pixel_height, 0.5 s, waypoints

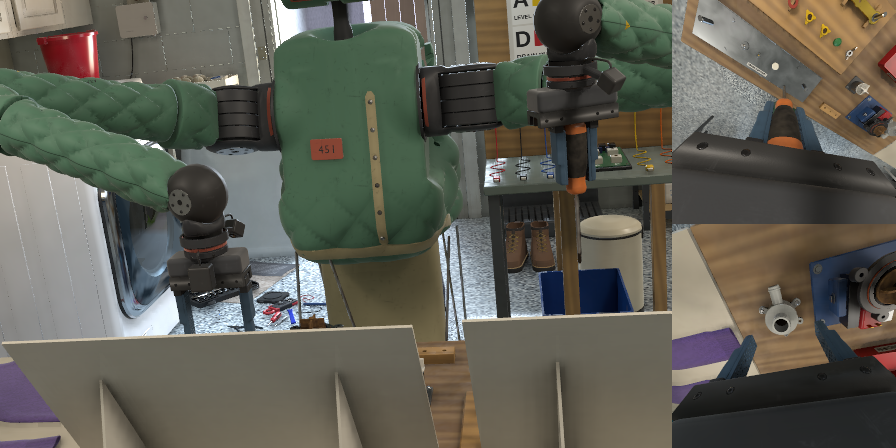R -231 486 1247, 0 100 0, 98 0 -18, 82. L 296 302 1216, 0 100 0, -99 0 -17, 29. Camera 584, -3 27 96, 99 12 0

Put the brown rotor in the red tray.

R277296140500500500475 L575173281500500500471
